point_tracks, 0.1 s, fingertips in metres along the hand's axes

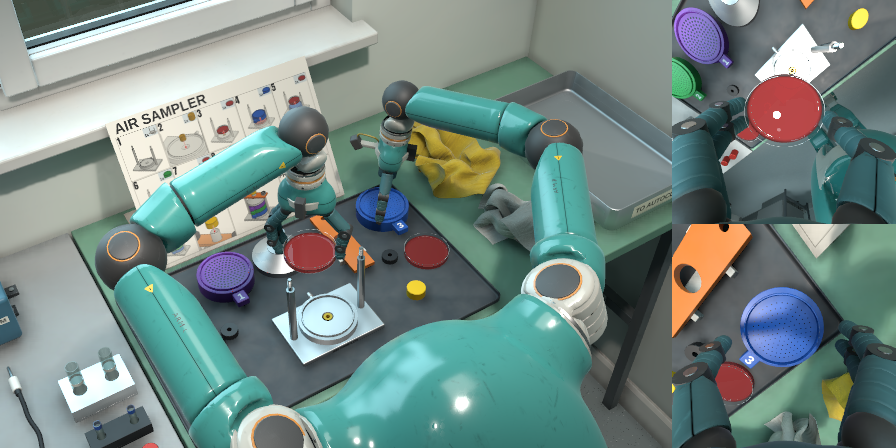R 97 -62 1729, -10 70 71, 16 -69 71, 119, tips 0 -69 145, 12 67 146, -12 67 147. L -43 36 1385, 1 71 70, 97 16 -19, 81, tips 0 51 145, 12 -48 146, -12 -47 147. Base. Camera 1222, -1 -72 -70
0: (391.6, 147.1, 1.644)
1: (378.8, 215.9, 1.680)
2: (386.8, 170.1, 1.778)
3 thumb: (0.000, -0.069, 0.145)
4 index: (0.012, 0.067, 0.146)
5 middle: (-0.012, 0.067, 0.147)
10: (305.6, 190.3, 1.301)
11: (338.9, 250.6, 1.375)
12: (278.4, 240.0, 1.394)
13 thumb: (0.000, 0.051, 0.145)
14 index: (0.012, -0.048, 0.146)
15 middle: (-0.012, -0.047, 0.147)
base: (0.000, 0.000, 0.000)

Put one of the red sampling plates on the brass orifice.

0: (391.6, 147.2, 1.644)
1: (378.7, 216.0, 1.680)
2: (386.8, 170.3, 1.778)
3 thumb: (0.000, -0.068, 0.145)
4 index: (0.012, 0.068, 0.147)
10: (321.5, 199.9, 1.337)
11: (348.9, 257.2, 1.413)
12: (298.5, 248.3, 1.429)
13 thumb: (0.000, 0.039, 0.145)
14 index: (0.012, -0.038, 0.146)
15 middle: (-0.012, -0.039, 0.146)
